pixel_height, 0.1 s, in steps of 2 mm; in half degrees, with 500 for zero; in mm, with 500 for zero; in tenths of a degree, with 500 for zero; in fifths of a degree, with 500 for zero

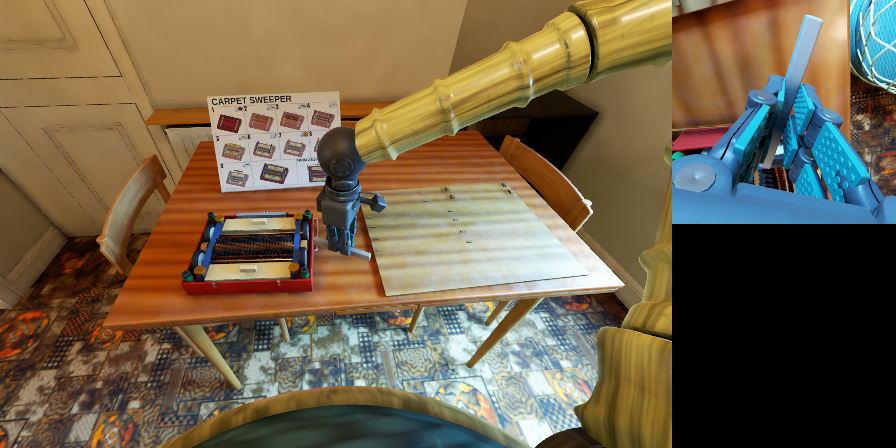R 11 479 425, 0 100 1, -38 1 -92, 11. Base. Head -8 44. Camera 1374, 0 70 71, 100 0 0

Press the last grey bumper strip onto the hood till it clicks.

R316245450500489501489 B500500500
